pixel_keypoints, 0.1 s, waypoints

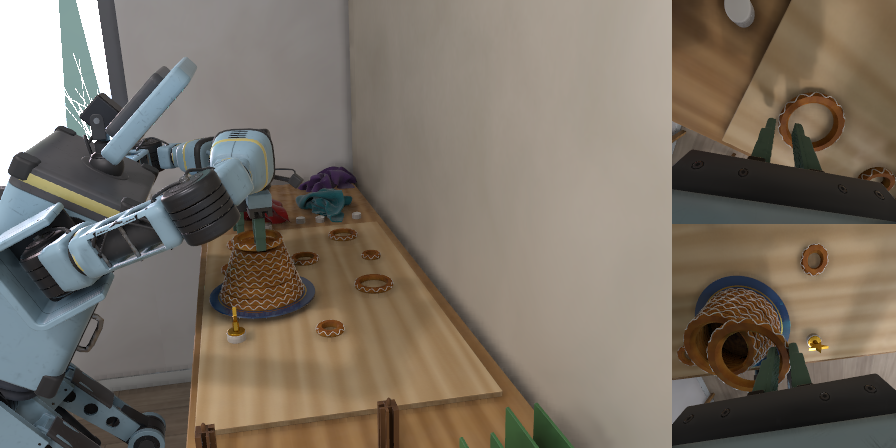R -161 41 1329, 4 95 31, 26 29 -92, 15. L -287 13 1850, 3 94 33, 48 27 -83, 24. Base. Camera 652, -4 -95 -32

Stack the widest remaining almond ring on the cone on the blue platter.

R422445544425519541428525546 L399447500405508500400502500 B499501500
